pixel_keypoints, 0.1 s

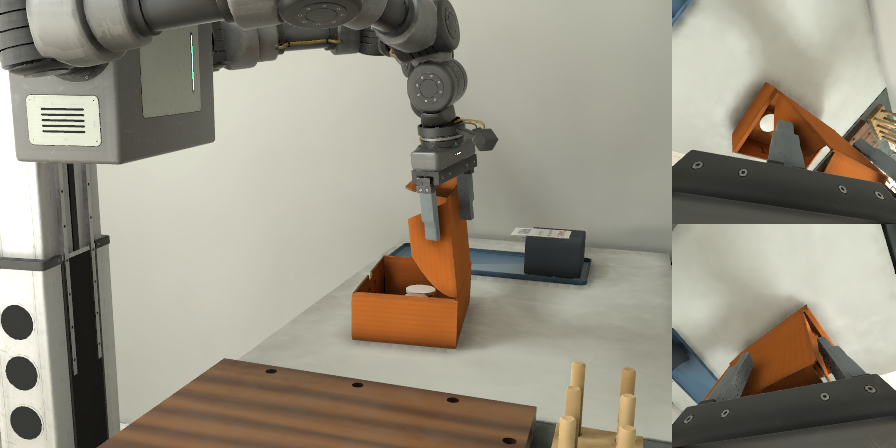R 173 -4 1139, 13 95 29, -62 30 -72, 90. L 201 -32 1332, 11 97 -20, 14 -21 -97, 0. Base. Camera 410, 0 -98 -20

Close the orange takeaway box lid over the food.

R585394505611487508579525510 L590392512601482505598488509 B500500500
